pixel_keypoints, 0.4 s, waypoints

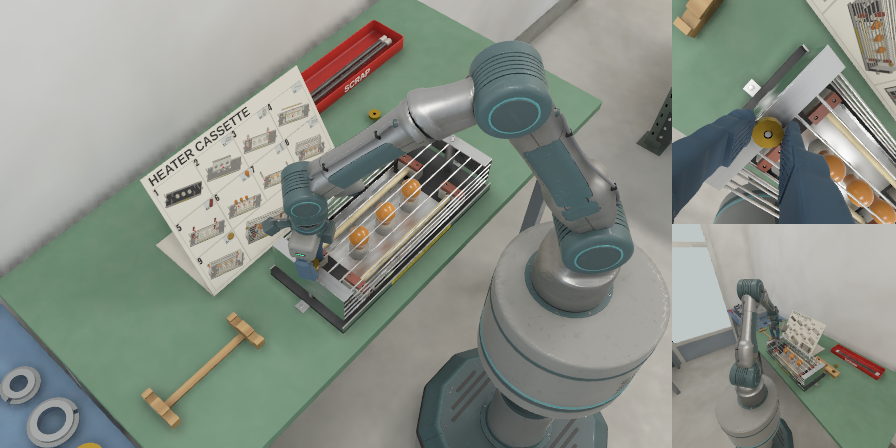R -43 63 1449, 4 48 88, 25 -85 46, 30. Base. Camera 1347, -2 -58 -82

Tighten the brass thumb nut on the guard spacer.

R472505499473561502488542493 B500500500
